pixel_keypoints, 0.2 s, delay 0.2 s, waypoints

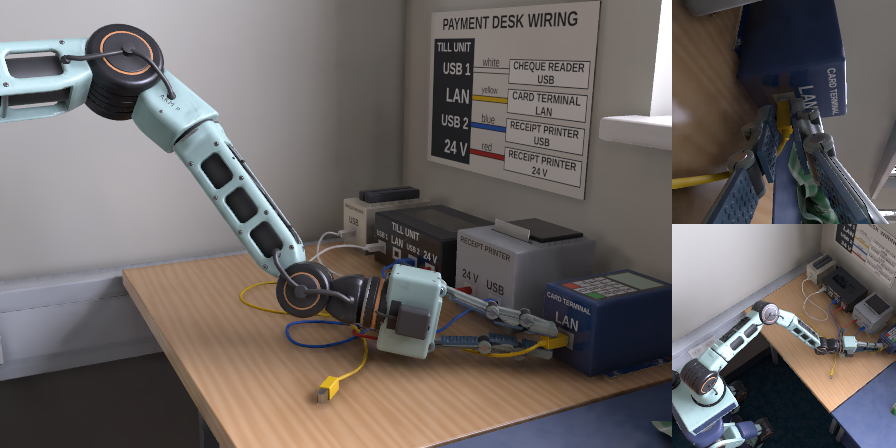R 237 134 848, 97 19 -11, 17 -96 -20, 14. Camera 372, 0 -97 -24

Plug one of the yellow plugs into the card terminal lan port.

R607640509703686510708663514
